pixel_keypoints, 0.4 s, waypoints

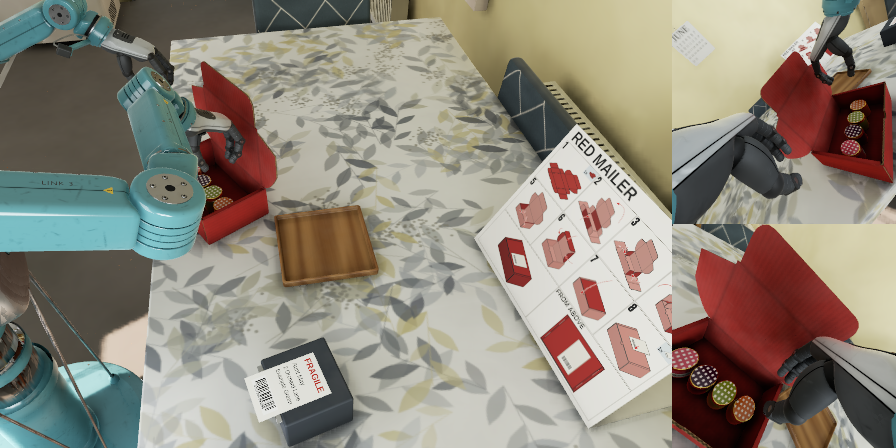R -236 -127 1066, 0 71 71, 78 -45 44, 40, tips 15 19 124, 21 75 126, 4 74 125. L -401 -298 1182, 19 71 68, -98 15 12, 30, tips 15 -25 124, 21 -71 125, 4 -70 125. Base. Camera 831, -1 -70 -71

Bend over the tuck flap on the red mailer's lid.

R362234418366331431389314426t500505500i500494500m500495500 L309199533325286500343275512t501500501i500502500m500502500 B500500500
